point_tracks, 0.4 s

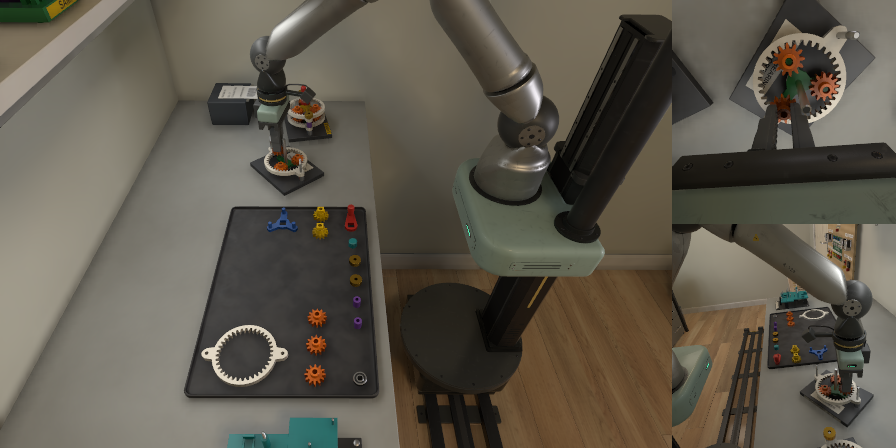R -145 -200 1040, -1 71 70, -17 69 -70, 14. Base. Camera 662, 1 -71 -71
0: (272.3, 99.2, 0.955)
1: (278.9, 139.5, 1.052)
2: (275.3, 147.1, 1.028)
base: (0.000, 0.000, 0.000)

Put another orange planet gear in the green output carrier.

0: (272.5, 100.7, 0.957)
1: (278.6, 141.6, 1.051)
2: (275.9, 147.6, 1.032)
